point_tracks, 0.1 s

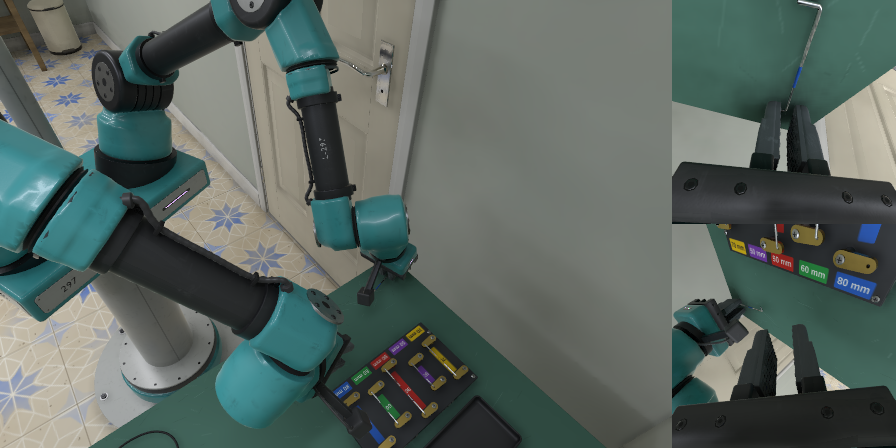R 0 191 614, 42 12 90, -48 87 11, 18. L 110 87 812, 18 48 86, -79 -45 41, 11. Camera 657, 1 -70 -71
0: (294.7, 363.7, 0.507)
1: (341.3, 338.2, 0.612)
2: (329.2, 359.4, 0.616)
10: (385.4, 240.2, 0.708)
11: (383.3, 262.9, 0.818)
12: (396.3, 270.4, 0.805)

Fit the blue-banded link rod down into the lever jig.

0: (294.7, 363.6, 0.507)
1: (341.3, 338.2, 0.612)
2: (329.2, 359.3, 0.616)
10: (385.5, 240.7, 0.709)
11: (385.5, 264.5, 0.816)
12: (394.0, 269.3, 0.808)
